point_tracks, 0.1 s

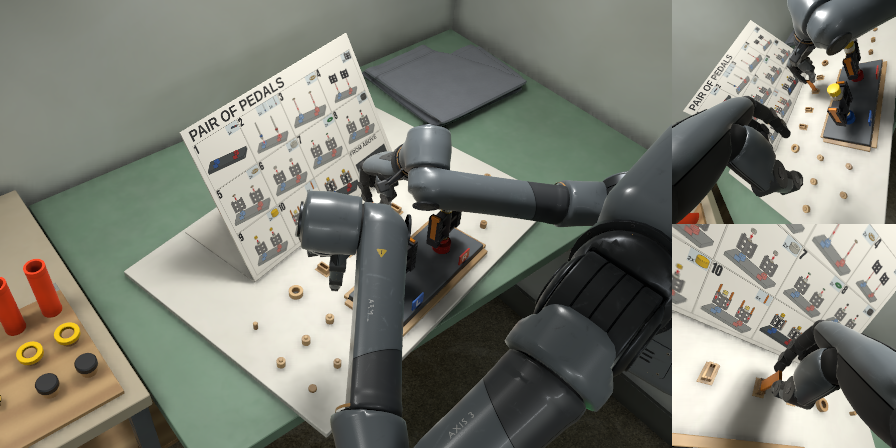R 77 -40 1408, -1 71 71, -55 -59 59, 2, tips 16 34 123, 25 60 125, 6 44 69, -13 41 61. L -4 60 1113, -1 71 71, 10 70 -70, 31, tips 16 -14 123, 26 -79 125, 6 -43 75, -13 -40 67. Base. Camera 1045, 0 -71 -71
0: (379.3, 152.5, 1.323)
1: (379.7, 205.3, 1.402)
2: (372.8, 198.5, 1.415)
3: (0.016, 0.034, 0.123)
4: (0.025, 0.060, 0.125)
5: (0.006, 0.044, 0.069)
6: (-0.013, 0.041, 0.061)
10: (332.5, 205.2, 1.028)
11: (333.7, 276.6, 1.095)
12: (330.3, 251.3, 1.131)
13: (0.016, -0.014, 0.123)
14: (0.026, -0.079, 0.125)
15: (0.006, -0.043, 0.075)
16: (-0.013, -0.040, 0.067)
base: (0.000, 0.000, 0.000)

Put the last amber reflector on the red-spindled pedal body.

0: (379.7, 142.9, 1.308)
1: (379.7, 196.5, 1.387)
2: (373.5, 190.3, 1.399)
3: (0.018, 0.040, 0.121)
4: (0.024, 0.054, 0.123)
5: (0.006, 0.044, 0.067)
6: (-0.013, 0.041, 0.059)
10: (332.5, 205.1, 1.028)
11: (333.8, 276.6, 1.095)
12: (330.3, 251.2, 1.131)
16: (-0.013, -0.040, 0.066)
